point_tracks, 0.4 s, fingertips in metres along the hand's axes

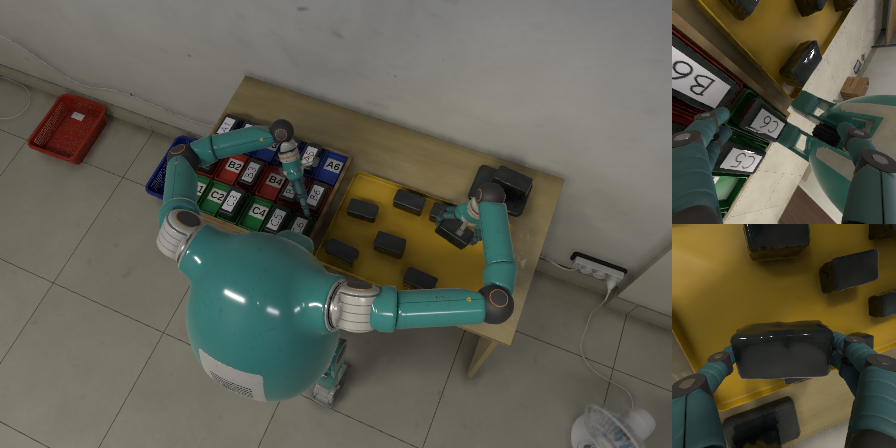R 356 19 1756, -20 39 90, -82 -57 6, 97, tips 0 -59 146, 12 55 147, -12 55 147. L -99 -64 1821, 25 88 41, 16 38 -91, 120, tips 0 69 145, 12 -67 147, -12 -68 146. Base. Camera 1753, -6 -42 -90
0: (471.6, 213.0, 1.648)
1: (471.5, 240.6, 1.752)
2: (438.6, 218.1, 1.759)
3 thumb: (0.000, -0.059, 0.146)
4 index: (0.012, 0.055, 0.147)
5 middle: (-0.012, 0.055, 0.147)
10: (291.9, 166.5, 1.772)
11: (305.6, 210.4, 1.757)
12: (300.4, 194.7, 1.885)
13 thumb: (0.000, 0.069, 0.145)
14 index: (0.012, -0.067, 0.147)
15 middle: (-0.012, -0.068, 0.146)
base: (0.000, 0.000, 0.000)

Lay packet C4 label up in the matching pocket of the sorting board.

0: (445.2, 203.0, 1.665)
1: (424.9, 226.7, 1.768)
2: (406.2, 199.2, 1.747)
3 thumb: (0.000, -0.044, 0.147)
4 index: (0.012, 0.043, 0.148)
5 middle: (-0.012, 0.043, 0.148)
10: (286.5, 157.7, 1.799)
11: (313.8, 187.6, 1.743)
12: (299.7, 195.9, 1.872)
13 thumb: (0.000, 0.069, 0.146)
14 index: (0.012, -0.068, 0.147)
